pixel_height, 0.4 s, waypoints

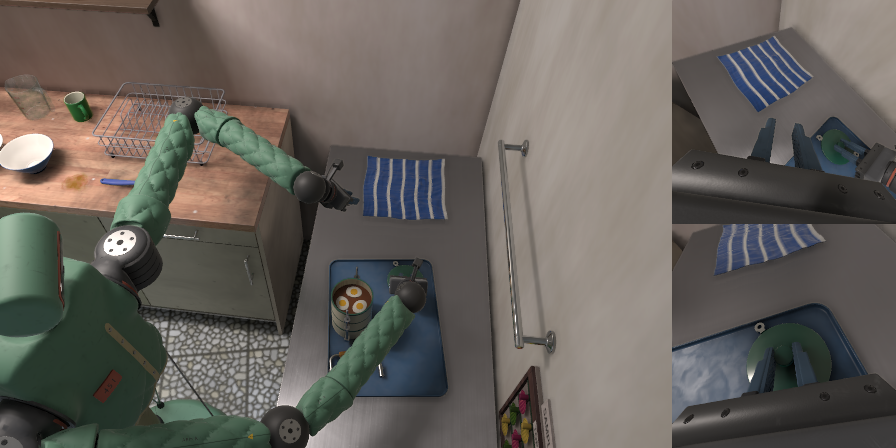R 204 1394 880, 7 67 74, 99 0 -10, 24. L 30 1176 1030, 56 70 43, 60 0 -80, 24. Camera 1427, -1 78 62, 100 2 0

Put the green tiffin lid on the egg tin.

R406273055500501500476 L351197251
